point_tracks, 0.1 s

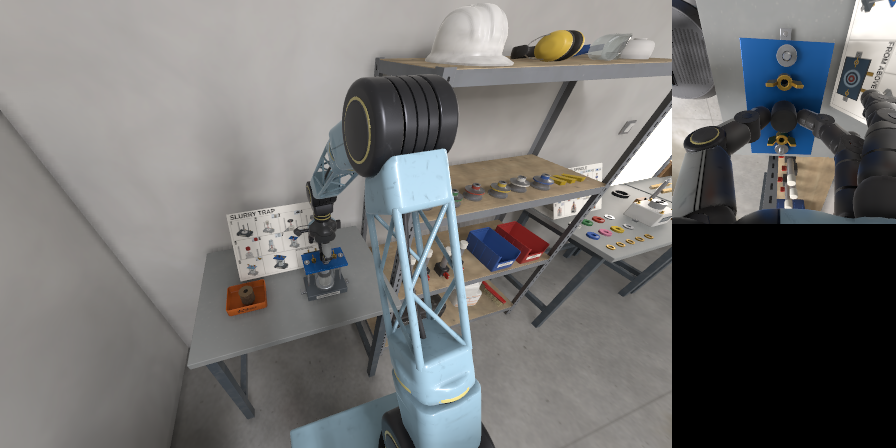R -47 118 927, 0 79 62, -29 -59 76, 30, tips 0 -28 175, 30 98 176, 0 25 178, -30 94 177. Camera 1657, 0 -79 -61
0: (321.8, 229.5, 0.854)
1: (324.5, 258.0, 0.909)
2: (321.3, 249.1, 0.946)
3: (0.000, -0.028, 0.175)
4: (0.030, 0.098, 0.176)
5: (0.000, 0.025, 0.178)
6: (-0.030, 0.094, 0.177)

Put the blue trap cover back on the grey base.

0: (322.0, 226.9, 0.846)
1: (325.2, 257.2, 0.895)
2: (320.9, 245.6, 0.945)
3: (0.000, -0.037, 0.175)
4: (0.030, 0.112, 0.168)
5: (0.000, 0.035, 0.178)
6: (-0.030, 0.110, 0.168)
